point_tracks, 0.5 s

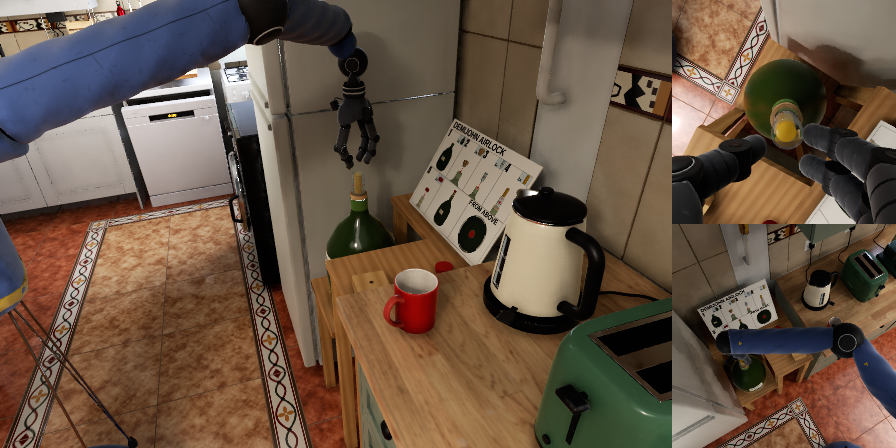R 58 -187 1301, 6 86 51, 73 -38 57, 30, tips 0 -27 177, 15 26 178, -15 25 178. Base. Camera 716, -6 -86 -50
0: (354.0, 116.1, 1.240)
1: (349.2, 160.1, 1.287)
2: (361.7, 154.7, 1.315)
3: (0.000, -0.027, 0.177)
4: (0.015, 0.026, 0.178)
5: (-0.015, 0.025, 0.178)
base: (0.000, 0.000, 0.000)

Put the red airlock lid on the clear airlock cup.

0: (354.0, 116.2, 1.241)
1: (338.7, 164.7, 1.264)
2: (371.5, 150.6, 1.339)
3: (0.000, -0.076, 0.182)
4: (0.015, 0.072, 0.183)
5: (-0.015, 0.073, 0.183)
